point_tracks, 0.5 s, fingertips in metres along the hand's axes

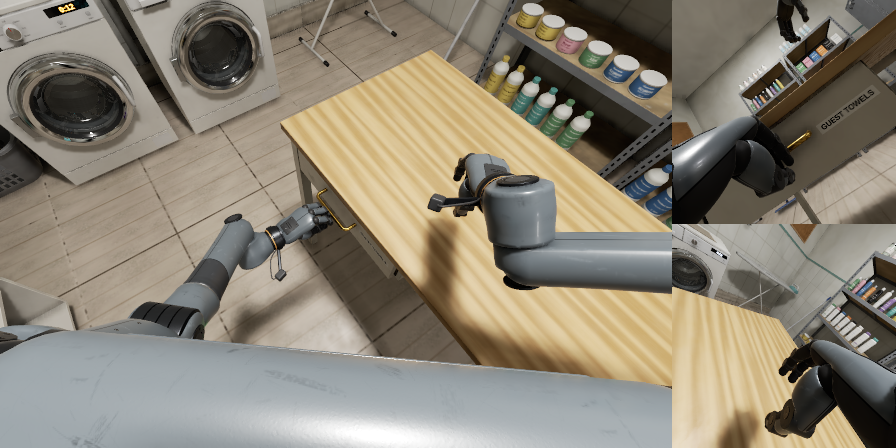R 234 -57 595, 4 31 95, 25 -92 30, 54, tips 16 11 124, 27 82 125, 6 82 125, -16 82 121. L -30 -1 885, 60 -5 80, -55 70 45, 3, tips 17 -37 123, 24 -57 125, 6 -57 124, -13 -57 121. Base. Head 5 62. Camera 1483, 0 -47 -88
0: (487.2, 160.2, 0.482)
1: (457.6, 210.4, 0.585)
2: (463.0, 175.0, 0.606)
3 thumb: (0.016, 0.011, 0.124)
4 index: (0.027, 0.082, 0.125)
5 middle: (0.006, 0.082, 0.125)
6 ring: (-0.016, 0.082, 0.121)
10: (293.8, 224.7, 0.789)
11: (322.0, 225.4, 0.890)
12: (326.5, 219.7, 0.880)
13 thumb: (0.017, -0.037, 0.123)
14 index: (0.024, -0.057, 0.125)
15 middle: (0.006, -0.057, 0.124)
16 ring: (-0.013, -0.057, 0.121)
base: (0.000, 0.000, 0.000)
head: (0.085, 1.080)

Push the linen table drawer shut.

0: (487.2, 159.8, 0.483)
1: (457.7, 210.2, 0.586)
2: (463.0, 174.8, 0.608)
3 thumb: (0.017, 0.011, 0.124)
6 ring: (-0.016, 0.083, 0.121)
10: (298.0, 221.6, 0.794)
11: (325.2, 223.4, 0.896)
12: (330.3, 216.8, 0.884)
15 middle: (0.006, -0.063, 0.127)
16 ring: (-0.014, -0.057, 0.121)
head: (0.083, 1.079)
